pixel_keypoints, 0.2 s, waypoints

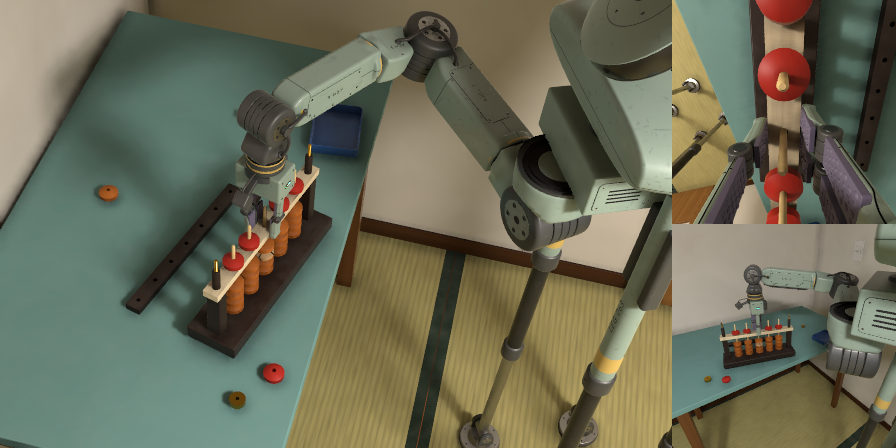R -122 -1 1851, -6 66 75, -88 -39 27, 28. Base. Camera 2300, 7 -65 -75

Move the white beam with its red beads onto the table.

R429425500437504501419492499
